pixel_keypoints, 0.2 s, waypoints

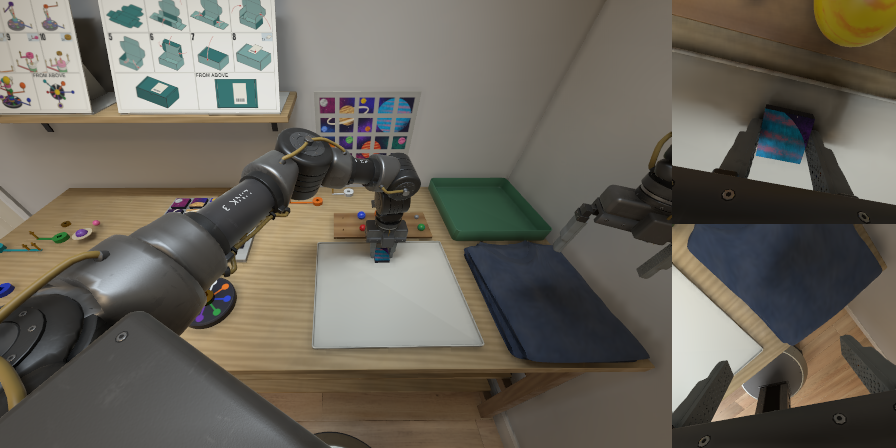R 462 56 434, 0 73 68, 88 33 -35, 110. L 140 90 768, 0 73 68, 100 -1 1, 45. Base. Head 29 43. Camera 608, 0 -73 -68

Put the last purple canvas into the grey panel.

R824465500 L551495487554538489536538489 B500500500
